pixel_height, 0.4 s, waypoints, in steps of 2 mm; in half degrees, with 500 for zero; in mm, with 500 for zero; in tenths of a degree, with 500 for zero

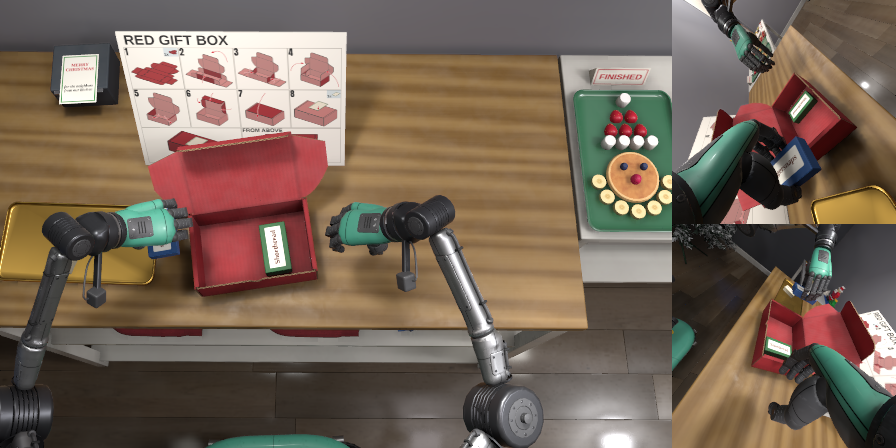R 45 1163 336, 0 100 1, -98 0 18, 44, tips 15 18 124, 21 77 125, 4 76 125, -12 77 121, -27 79 109. L -306 1157 362, -5 95 32, -99 0 -16, 48, tips 14 -9 124, 21 -72 125, 4 -72 126, -13 -72 122, -27 -67 109. Base. Camera 2164, 0 95 31, 100 0 0

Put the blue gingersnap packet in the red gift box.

R356247501500500500499t500500500i500500500m500500500r500500500l500500500 L220238486492501499485t501483499i499509498m500505499r501503500l500500500 B500500500
